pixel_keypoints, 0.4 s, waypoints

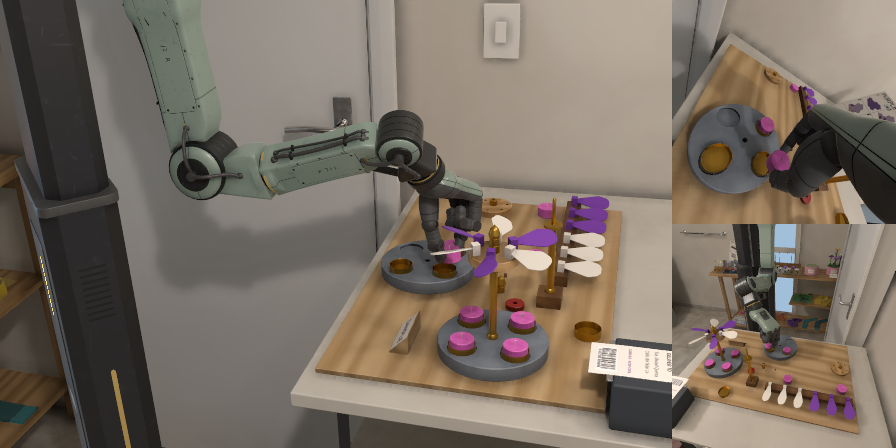R 199 40 1512, 12 93 34, 70 -32 64, 19, tips 20 30 148, 20 81 150, 8 54 76, -14 52 67. Base. Camera 1622, -6 -90 -42

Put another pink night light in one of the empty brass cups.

R602447510604547513611540506t501509498i501491498m500500500r500499501 B500500500
